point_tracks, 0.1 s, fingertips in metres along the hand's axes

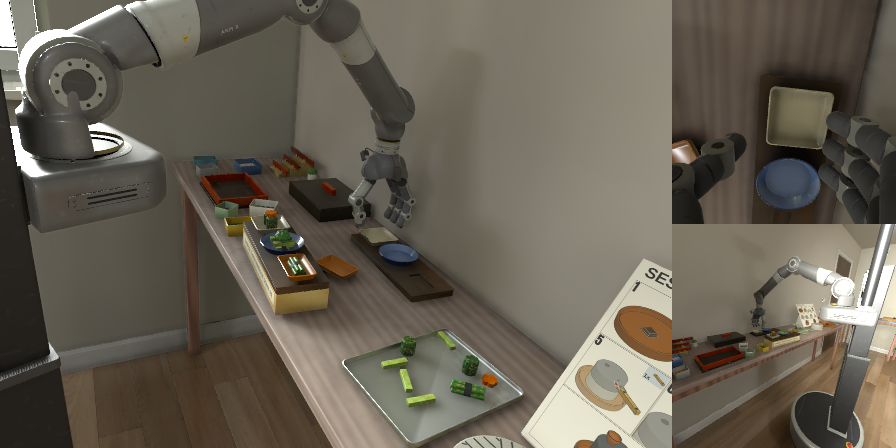R 107 -18 1274, -9 91 40, 89 -11 44, 79, tips 0 -51 176, 30 51 178, 0 51 178, -30 51 178. Base. Camera 580, 9 -91 -40
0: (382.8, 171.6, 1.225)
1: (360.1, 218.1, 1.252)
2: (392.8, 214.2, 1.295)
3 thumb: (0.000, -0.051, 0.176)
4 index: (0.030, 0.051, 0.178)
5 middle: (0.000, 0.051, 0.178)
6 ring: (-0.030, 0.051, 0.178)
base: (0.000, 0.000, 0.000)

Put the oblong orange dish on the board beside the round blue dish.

0: (373.3, 174.4, 1.182)
1: (352.3, 223.2, 1.206)
2: (381.8, 217.7, 1.255)
3 thumb: (0.000, -0.047, 0.176)
4 index: (0.030, 0.046, 0.178)
5 middle: (0.000, 0.046, 0.178)
6 ring: (-0.030, 0.046, 0.178)
